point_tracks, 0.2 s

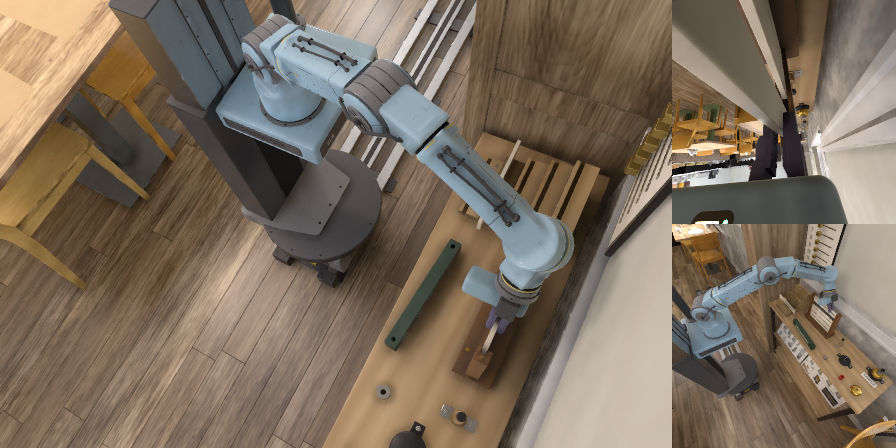R 278 171 947, -11 74 66, 87 40 -31, 7. Base. Camera 2021, -15 -38 -91
0: (520.8, 275.4, 0.868)
1: (490.3, 319.9, 0.951)
2: (505.3, 326.9, 0.943)
base: (0.000, 0.000, 0.000)

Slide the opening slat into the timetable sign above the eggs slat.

0: (519.5, 279.1, 0.886)
1: (491.6, 323.2, 0.968)
2: (502.6, 328.3, 0.962)
